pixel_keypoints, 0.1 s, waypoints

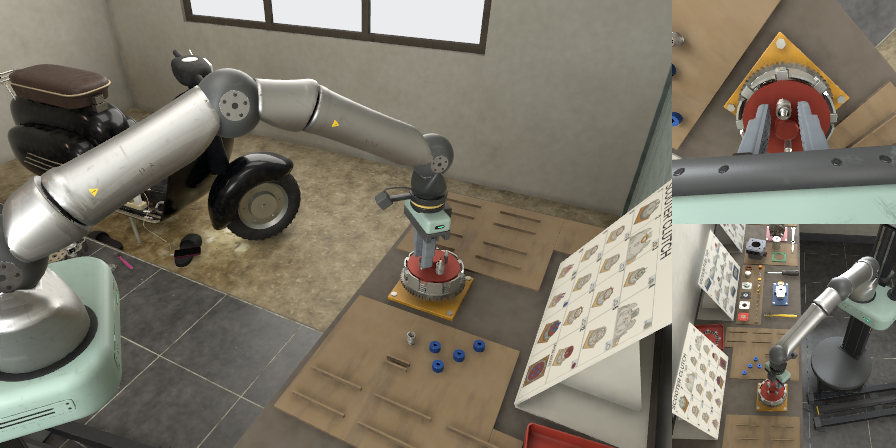R 175 64 1025, 3 83 56, -27 -53 80, 28. Base. Camera 1506, -3 -83 -56

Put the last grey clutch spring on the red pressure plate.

R590461457589551459580530461 B500500500
